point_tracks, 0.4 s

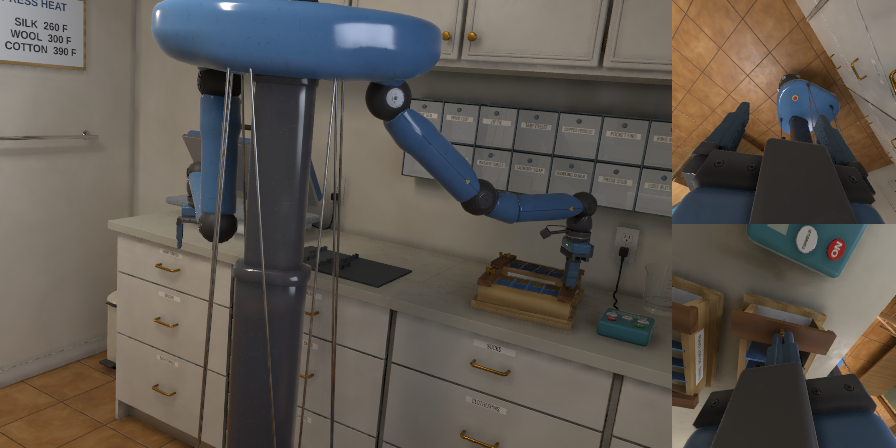R 668 165 1769, -8 97 21, -1 21 -98, 3. L -430 65 1915, -8 97 21, 99 6 13, 94. Base. Camera 591, 9 -97 -21
0: (575.6, 240.1, 1.744)
1: (567.2, 279.5, 1.781)
2: (570.1, 282.0, 1.758)
10: (197.5, 205.8, 1.890)
11: (214.7, 244.9, 1.922)
12: (177.2, 242.8, 1.908)
base: (0.000, 0.000, 0.000)

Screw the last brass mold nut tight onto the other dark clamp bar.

0: (575.5, 240.2, 1.743)
1: (568.3, 280.0, 1.778)
2: (568.8, 281.9, 1.759)
10: (197.6, 205.8, 1.890)
11: (214.8, 244.9, 1.922)
12: (177.3, 242.8, 1.908)
